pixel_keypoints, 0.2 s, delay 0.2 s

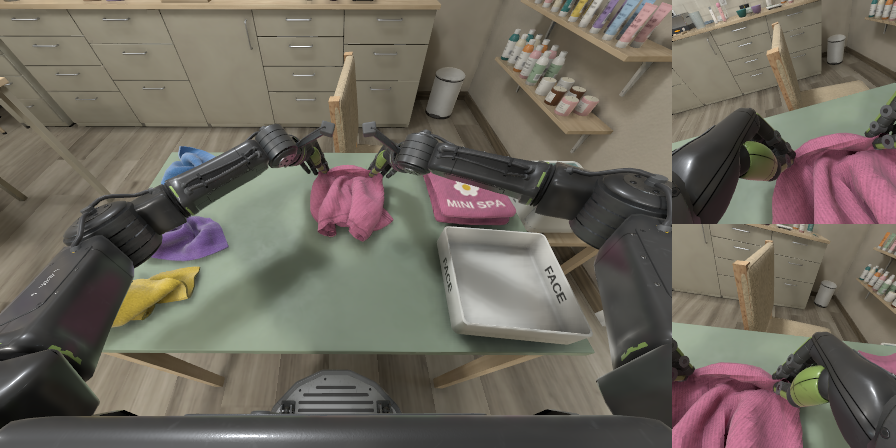R 101 -146 697, -39 39 84, 33 -79 52, 0, tips 14 38 125, 22 51 126, 4 51 125, -13 47 121, -28 50 110. L -33 -152 700, 41 46 79, 11 83 -54, 0, tips 14 -43 124, 21 -48 125, 3 -52 127, -12 -47 122, -28 -49 110. Base. Head 0 52. Camera 521, 0 -61 -79

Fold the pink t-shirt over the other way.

R564364480537416479538408480t503518494i499489495m501494497r500501500l500500500 L463359474486416473486404480t504473487i498514493m502512494r500499500l500500500 B500500500
